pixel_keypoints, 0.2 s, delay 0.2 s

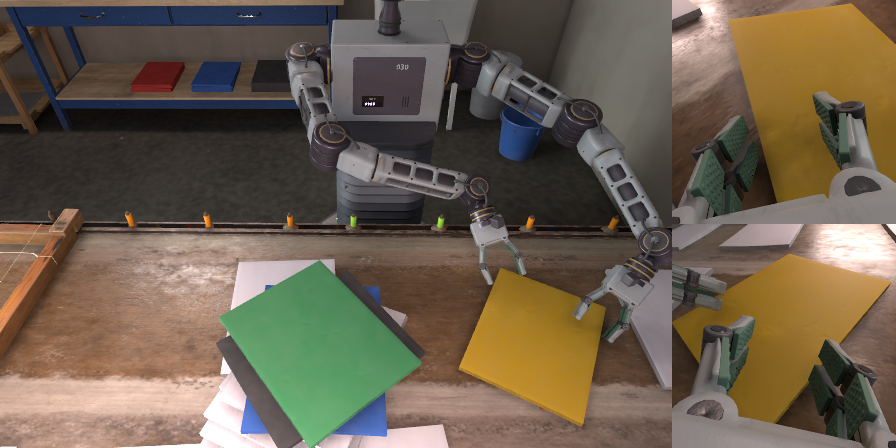R 430 128 1202, 28 94 -22, -93 32 20, 69. L 617 238 1125, -57 81 13, -77 -58 25, 69. Camera 1000, -1 -72 -69

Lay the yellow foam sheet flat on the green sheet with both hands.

R649513504 L788588500
